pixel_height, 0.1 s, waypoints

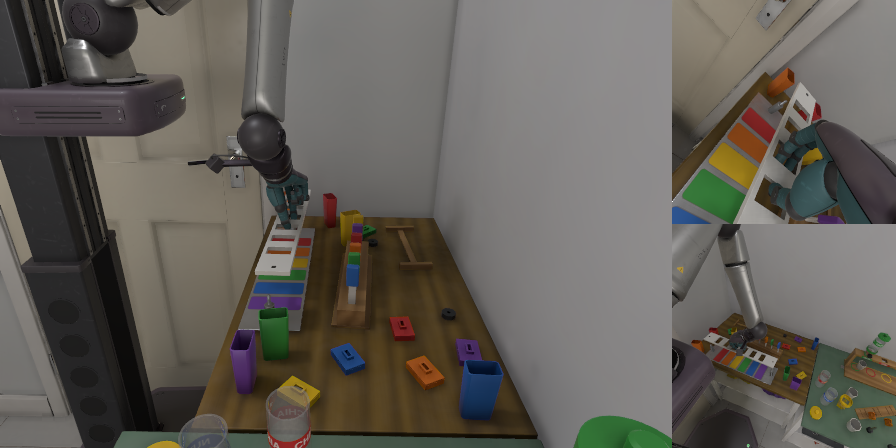R -97 373 818, 18 98 0, 3 0 100, 20, tips 16 31 123, 23 65 125, 6 65 125, -10 42 56, -22 42 51. Camera 493, 0 42 91, 100 -1 0

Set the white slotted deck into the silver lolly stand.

R283231096500500501485t501514496i499493498m500493498r500500500l501500500
